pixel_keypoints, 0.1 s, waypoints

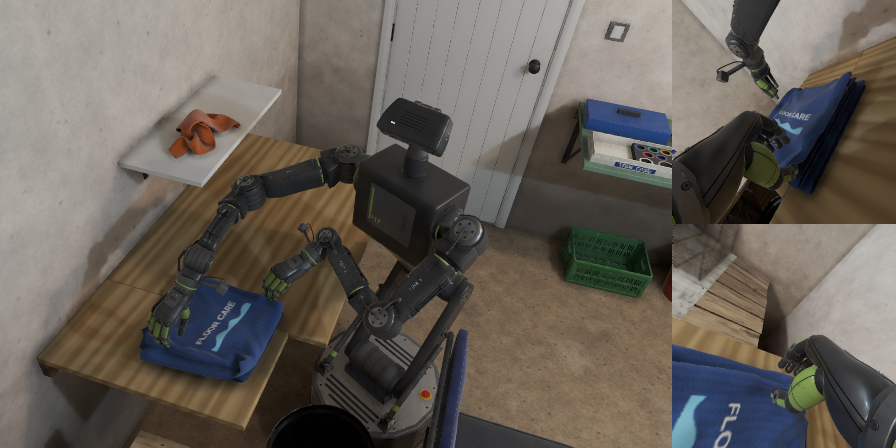R -431 299 1474, -15 81 57, -55 41 -73, 32, tips 15 24 124, 21 70 125, 4 70 126, -12 71 121, -28 73 109. L -182 199 1641, -39 82 42, 74 0 67, 32, tips 15 -23 124, 21 -70 125, 4 -71 125, -13 -71 122, -28 -73 109. Base. Camera 1327, 7 -76 -65

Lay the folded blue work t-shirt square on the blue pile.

R338614498347655499328671498t500500500i500501500m500500500r500500500l501499500 L452549494447595497430597495t500500500i500499500m500500500r500500500l500500500 B500500500
